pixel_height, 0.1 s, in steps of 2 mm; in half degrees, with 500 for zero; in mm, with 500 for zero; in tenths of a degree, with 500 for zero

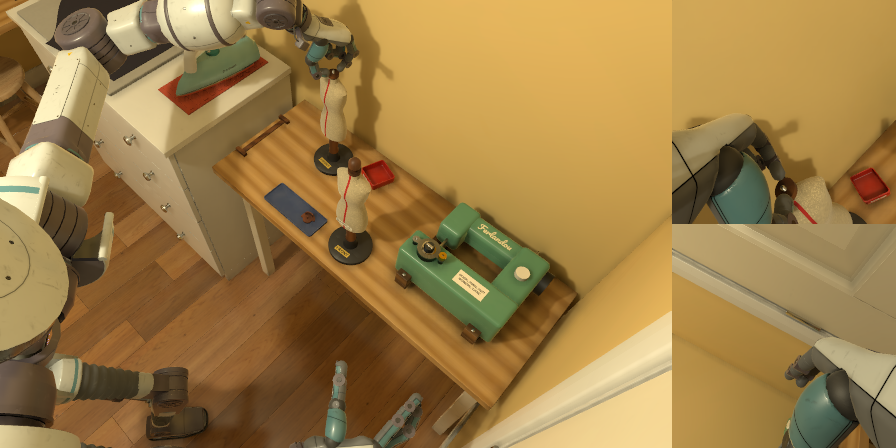R 74 908 219, 41 -12 90, 91 -1 -41, 119, tips 21 -14 152, 30 130 154, 6 130 155. L -7 837 954, 2 100 1, -85 2 -52, 11, tips 24 -36 133, 27 -77 136, 8 -56 79. Base. Camera 1930, 0 85 53, 100 0 0

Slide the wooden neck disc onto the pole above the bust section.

R376386511t500500500 L332072545500500500489t500498499i500503499m500500500 B500500500
